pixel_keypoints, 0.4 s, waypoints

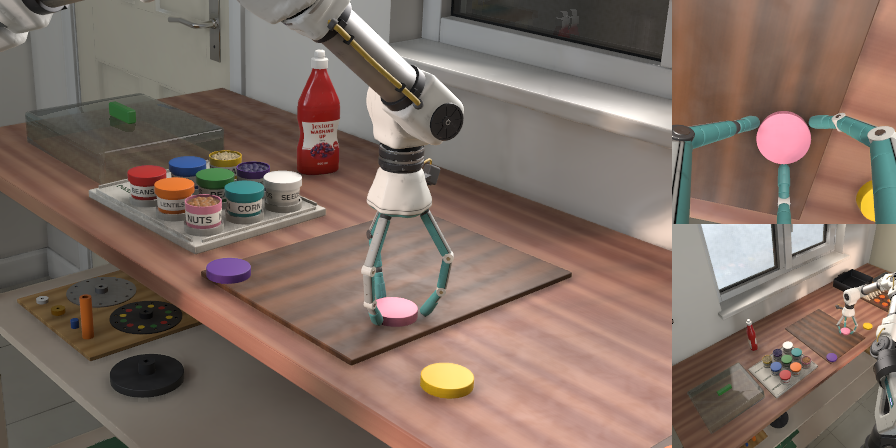R 81 113 1468, -2 93 37, 42 34 -84, 69, tips 0 -40 199, 35 21 200, -36 21 200. Base. Camera 1603, 2 -93 -37

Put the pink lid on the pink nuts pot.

R562493499546599492569629504t500507500i494496500m505496500 B500500500
